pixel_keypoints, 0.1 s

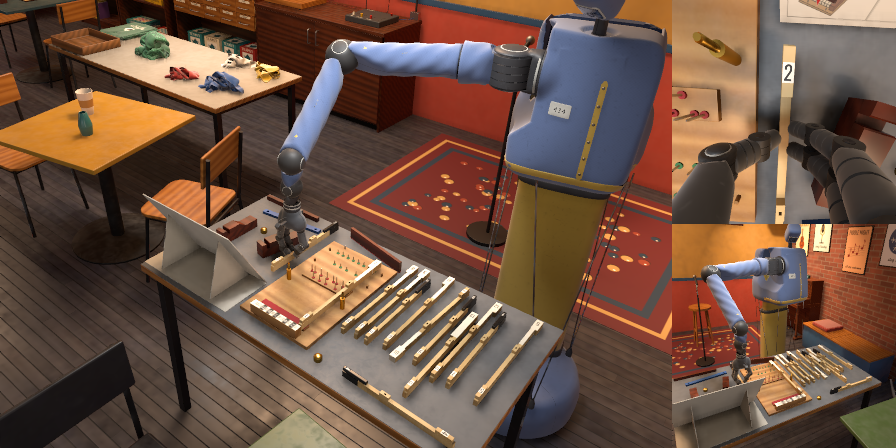R -153 96 2115, -2 84 54, -78 -36 52, 6, tips 0 -15 176, 15 13 178, -15 14 178. Base. Camera 1293, 2 -84 -55

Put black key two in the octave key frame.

R456484491458528493455526490t500524488i500483492m500481492 B500500500
